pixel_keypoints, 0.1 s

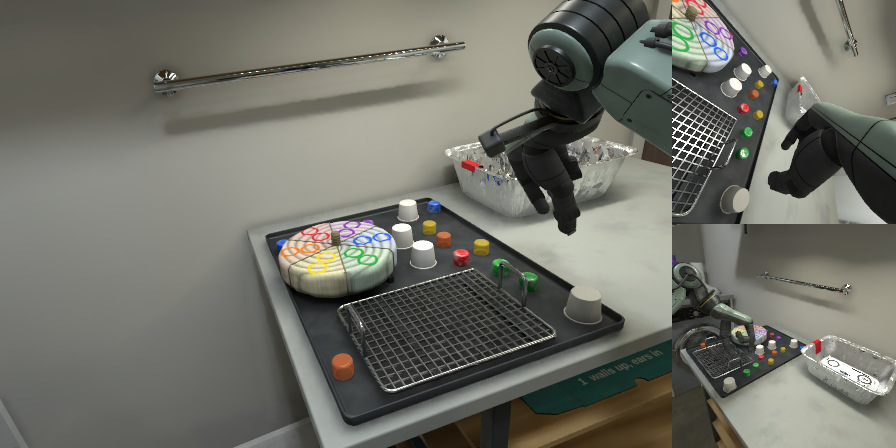R 288 -17 572, 43 81 40, -5 -42 91, 26, tips 20 24 149, 20 87 150, 8 52 90, -13 48 80. Camera 386, -10 -90 -41

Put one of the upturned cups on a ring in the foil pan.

R708401471745531467730510462t500500500i500500500m500500500r500500501
